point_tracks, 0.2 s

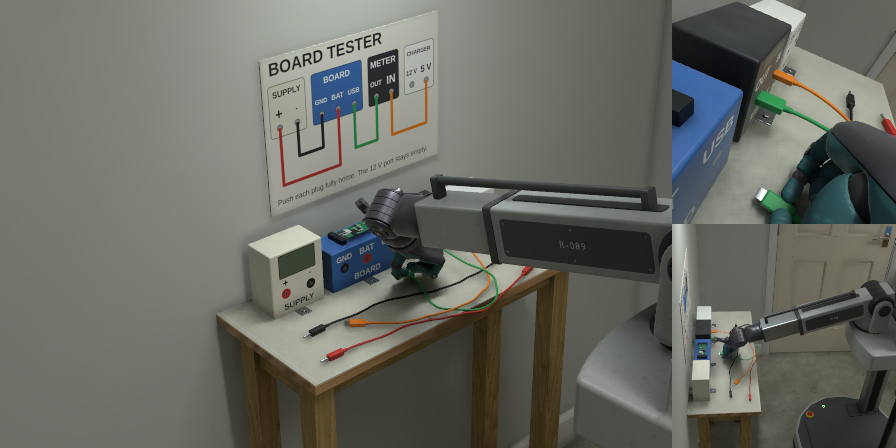R 141 100 2047, -17 76 63, 83 -23 50, 0, tips 18 36 105, 19 57 104, 7 33 77, -8 29 69, -18 31 62. Base. Camera 1041, -4 -89 -46
0: (422.7, 227.8, 1.972)
1: (404.5, 276.7, 2.042)
2: (412.9, 274.1, 2.052)
3: (0.018, 0.036, 0.105)
4: (0.019, 0.057, 0.104)
5: (0.007, 0.033, 0.077)
6: (-0.008, 0.029, 0.069)
7: (-0.018, 0.031, 0.062)
base: (0.000, 0.000, 0.000)

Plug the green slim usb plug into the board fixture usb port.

0: (425.3, 226.7, 1.970)
1: (409.0, 279.1, 2.033)
2: (417.0, 276.3, 2.044)
3: (0.018, 0.039, 0.102)
4: (0.020, 0.053, 0.102)
5: (0.007, 0.033, 0.078)
6: (-0.008, 0.029, 0.070)
7: (-0.017, 0.032, 0.063)
